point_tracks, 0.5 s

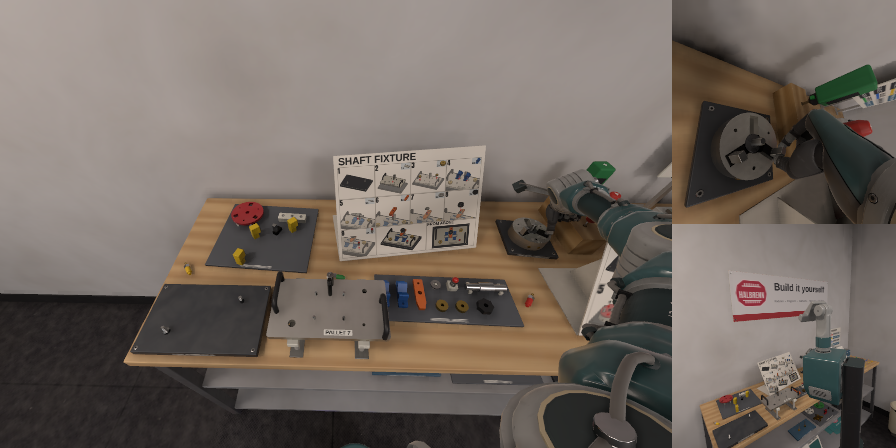R 621 12 786, 20 78 59, 65 -56 51, 1, tips 14 35 124, 16 57 126, 7 45 63, -10 43 56, -22 42 51. Base. Head -20 47. Camera 667, 0 -68 -73
0: (562.4, 191.9, 0.715)
1: (549.4, 229.2, 0.781)
2: (551.1, 225.1, 0.791)
3: (0.014, 0.035, 0.124)
4: (0.016, 0.057, 0.126)
5: (0.007, 0.045, 0.063)
6: (-0.010, 0.043, 0.056)
7: (-0.022, 0.042, 0.051)
base: (0.000, 0.000, 0.000)
head: (-0.349, 0.820)

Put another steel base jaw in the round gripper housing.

0: (561.4, 193.5, 0.718)
1: (548.6, 230.4, 0.784)
2: (550.3, 226.5, 0.794)
3: (0.015, 0.047, 0.121)
4: (0.018, 0.045, 0.122)
7: (-0.021, 0.042, 0.051)
